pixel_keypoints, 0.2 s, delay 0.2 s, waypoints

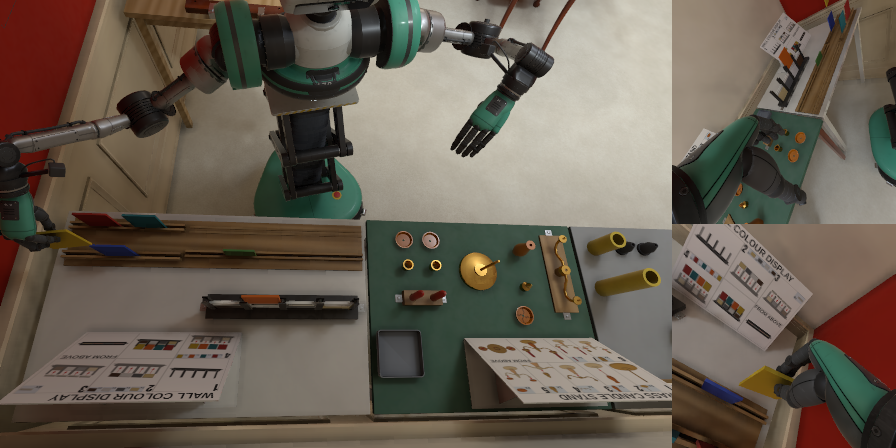R -658 28 833, -11 35 93, 0 93 -36, 1, tips 14 37 125, 25 52 126, 7 55 125, -10 41 57, -21 40 52. L 347 -236 959, -11 35 93, 63 -70 34, 90, tips 15 6 125, 21 -99 125, 4 -99 125, -12 -100 122, -28 -100 105. Base. Camera 1083, 10 -35 -93

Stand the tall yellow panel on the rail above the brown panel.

R238519497268540496266548498t504519493i497490496m499493496r500500499l500501499 L651323500638350499619385501t500500500i500500500m500500500r500500500l500499500 B500500500
